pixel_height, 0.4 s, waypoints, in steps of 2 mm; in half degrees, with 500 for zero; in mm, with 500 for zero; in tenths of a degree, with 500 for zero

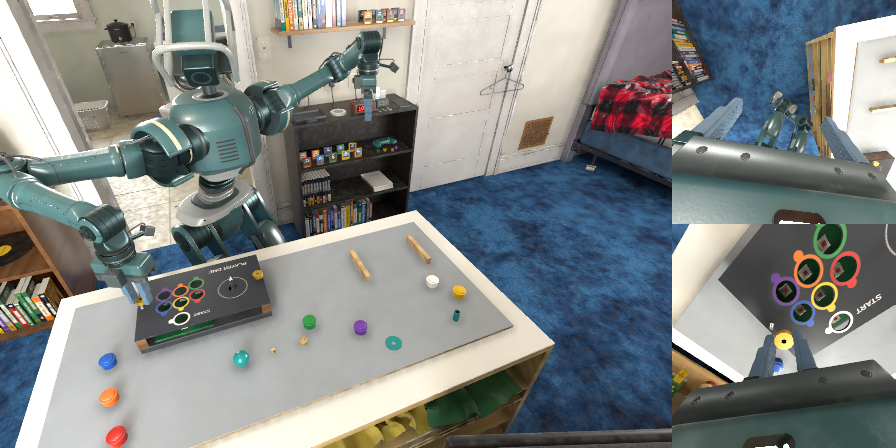R -461 607 568, 1 100 0, 99 -1 -11, 25. L 95 402 1200, 0 100 0, -3 0 -100, 110. Base. Camera 1573, -1 58 81, 100 2 0

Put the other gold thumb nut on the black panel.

R137297479499433501476 L366110586 B500500500
